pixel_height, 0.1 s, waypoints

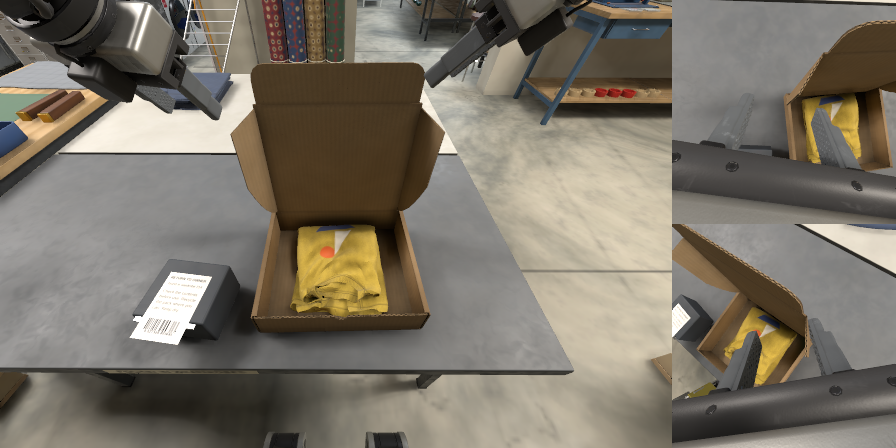R 144 121 378, -49 77 40, 67 5 74, 49. L -189 150 339, 15 82 56, 96 0 -27, 60. Base. Head 0 48. Camera 481, 0 74 67, 100 0 0

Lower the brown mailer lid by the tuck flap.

R440063365501491501500 L187104332 B500500500 E497500
